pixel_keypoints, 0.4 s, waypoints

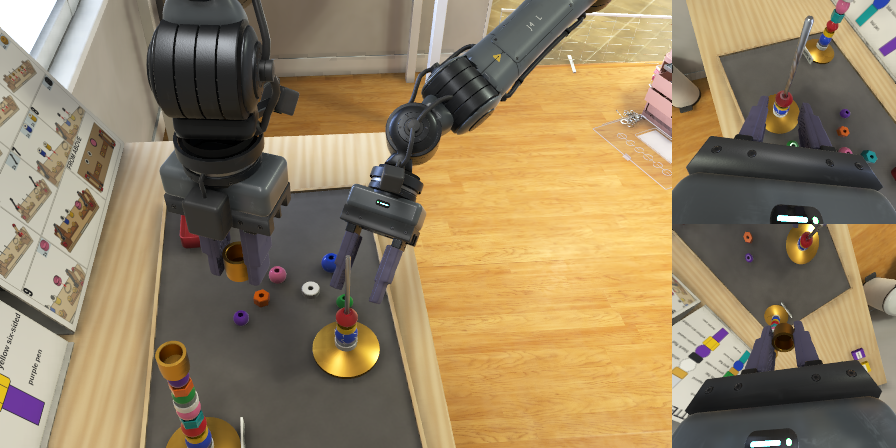R -91 36 602, 0 70 71, 95 22 -22, 29. L 28 80 809, -35 94 -6, -90 -31 31, 43. Base. Camera 738, 0 -70 -71

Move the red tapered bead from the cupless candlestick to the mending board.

R387408499393551493413558504 L541497488489618487530643489 B500500500
